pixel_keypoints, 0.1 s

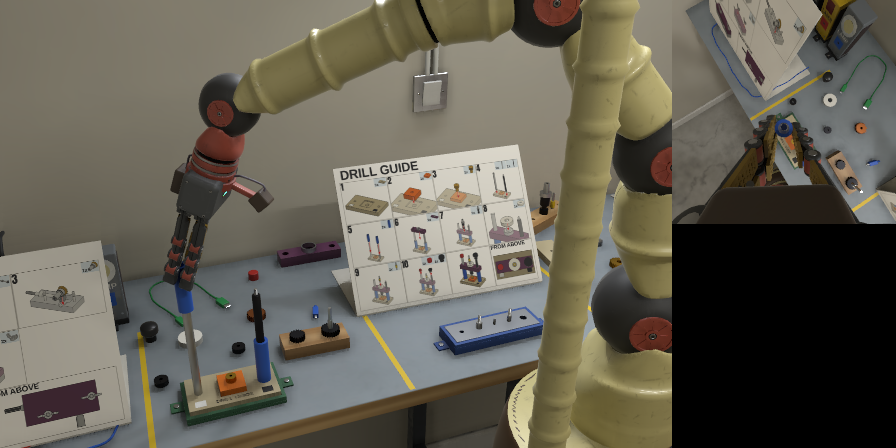R -230 69 1012, -33 81 48, 20 -44 88, 22. Base. Camera 765, -3 -90 -44

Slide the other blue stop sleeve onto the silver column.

R368475502345580506354563498 B500500500
